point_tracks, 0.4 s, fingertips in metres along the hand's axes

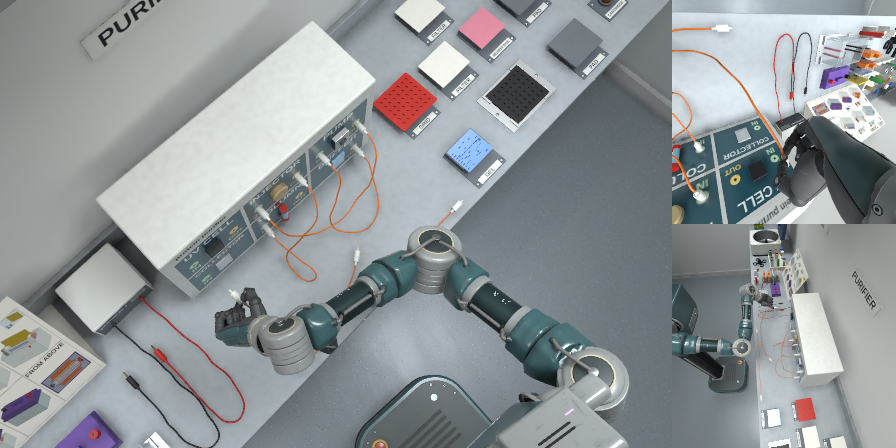R -179 135 1225, -33 -67 66, -51 72 48, 2, tips 17 34 107, 19 57 109, 6 45 63, -10 43 56, -22 42 51. Base. Camera 1483, 1 -28 -96
0: (253.8, 348.5, 1.145)
1: (240.4, 292.4, 1.219)
2: (235.0, 300.5, 1.230)
3 thumb: (0.017, 0.034, 0.107)
4 index: (0.019, 0.057, 0.109)
5 middle: (0.006, 0.045, 0.063)
6 ring: (-0.010, 0.043, 0.056)
7 little: (-0.022, 0.042, 0.051)
base: (0.000, 0.000, 0.000)

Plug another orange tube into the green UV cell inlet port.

0: (215.4, 335.0, 1.219)
1: (212.9, 280.9, 1.293)
2: (209.1, 287.2, 1.305)
3 thumb: (0.021, 0.060, 0.090)
4 index: (0.025, 0.032, 0.088)
5 middle: (0.006, 0.046, 0.062)
7 little: (-0.021, 0.042, 0.051)
